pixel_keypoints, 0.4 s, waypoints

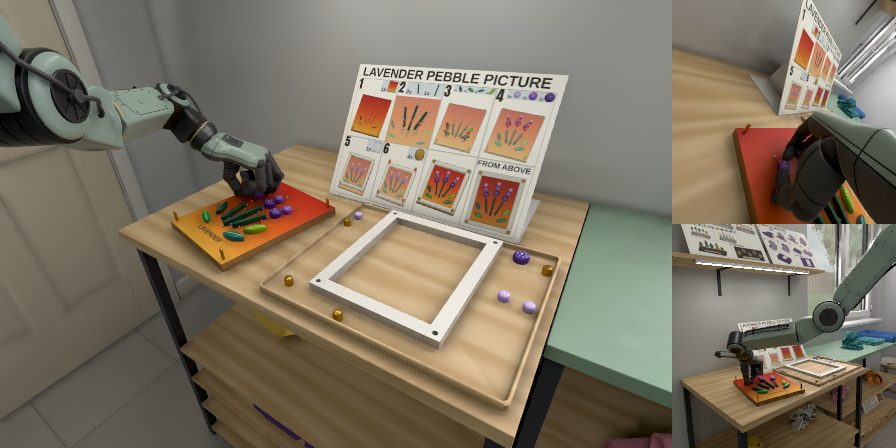R -171 -62 873, 18 84 51, 98 -12 -15, 7, tips 22 37 128, 24 72 131, 8 54 78, -13 50 69. Base. Camera 416, -6 -85 -52

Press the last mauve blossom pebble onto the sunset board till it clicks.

R410394509421467508430466509t500510496i502490495m500500498r500501499 B500500500
